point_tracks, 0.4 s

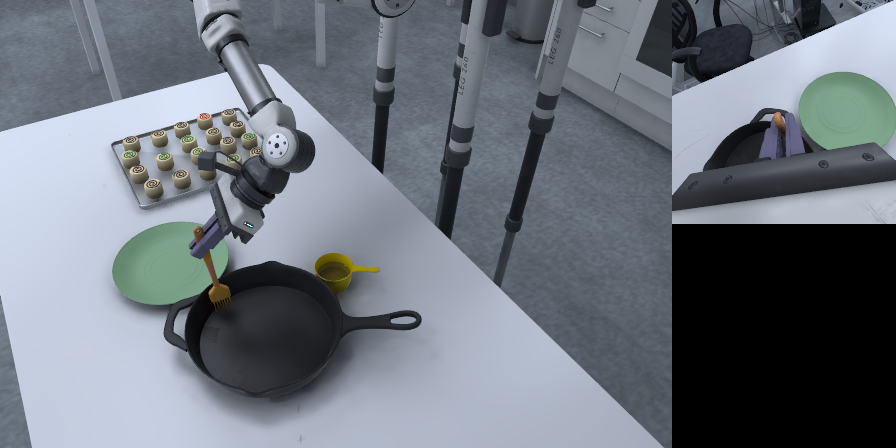R -223 39 952, -68 68 28, -34 -62 70, 6. Base. Camera 1590, 0 -73 -68
0: (244.6, 195.6, 0.918)
1: (199.2, 252.0, 0.942)
2: (196.4, 241.5, 0.961)
base: (0.000, 0.000, 0.000)

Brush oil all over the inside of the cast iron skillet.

0: (263.0, 230.8, 0.861)
1: (213.4, 287.6, 0.889)
2: (211.0, 278.3, 0.903)
